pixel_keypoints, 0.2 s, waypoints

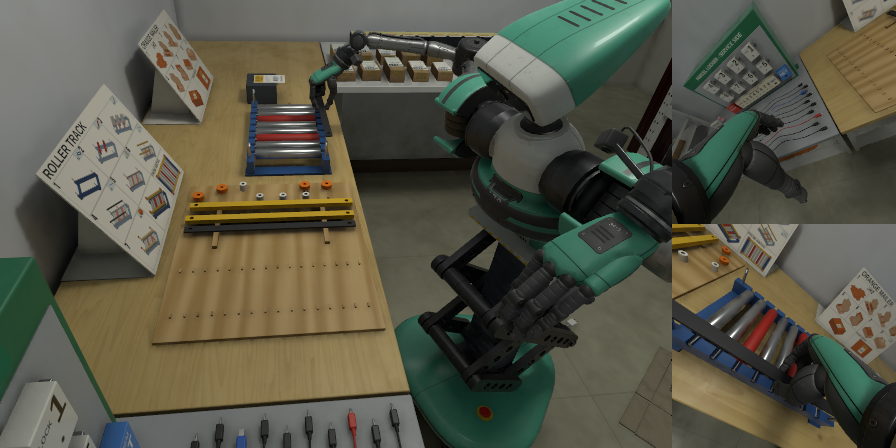R -44 -368 1414, -4 80 60, -99 4 -12, 6, tips 15 32 124, 15 62 125, 7 45 62, -10 43 56, -22 42 51. L 258 98 551, -4 79 62, 96 -14 24, 96, tips 15 12 123, 21 -106 124, 4 -106 125, -13 -107 122, -28 -104 102. Base. Camera 710, 4 -78 -62

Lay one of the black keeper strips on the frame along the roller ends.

R486267503487325502482325503t501513496i502487496m500500500r500499500l501499500 L746504500 B500500500
